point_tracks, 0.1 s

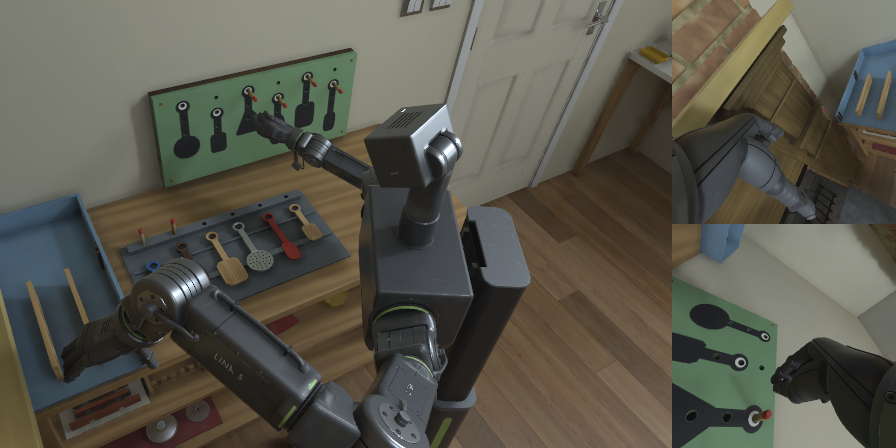R -220 -296 1644, -53 -59 61, -75 -3 -67, 0, tips 13 37 104, 20 43 106, 5 43 105, -8 35 51, -18 34 47. L -303 189 796, -10 69 71, 100 6 8, 81, tips 13 10 103, 18 -89 104, 3 -90 105, -11 -90 102, -24 -88 86. Base. Camera 1276, 10 -69 -71
0: (276.9, 139.9, 1.570)
1: (260.2, 119.1, 1.650)
2: (254.3, 118.0, 1.637)
3: (0.013, 0.037, 0.104)
4: (0.020, 0.043, 0.106)
5: (0.005, 0.043, 0.105)
6: (-0.008, 0.035, 0.051)
7: (-0.018, 0.034, 0.047)
10: (97.0, 309.3, 0.710)
11: (151.6, 362.0, 0.800)
12: (76.2, 359.4, 0.792)
13: (0.013, 0.010, 0.103)
14: (0.018, -0.089, 0.104)
15: (0.003, -0.090, 0.105)
16: (-0.011, -0.090, 0.102)
17: (-0.024, -0.088, 0.086)
base: (0.000, 0.000, 0.000)

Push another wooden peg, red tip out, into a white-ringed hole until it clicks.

0: (258.3, 150.2, 1.527)
1: (246.5, 142.0, 1.633)
2: (234.7, 139.8, 1.612)
3: (0.013, 0.022, 0.104)
4: (0.020, 0.056, 0.105)
5: (0.005, 0.057, 0.105)
6: (-0.008, 0.035, 0.054)
7: (-0.018, 0.033, 0.050)
10: (97.2, 311.4, 0.709)
11: (151.8, 363.8, 0.799)
12: (76.3, 361.1, 0.790)
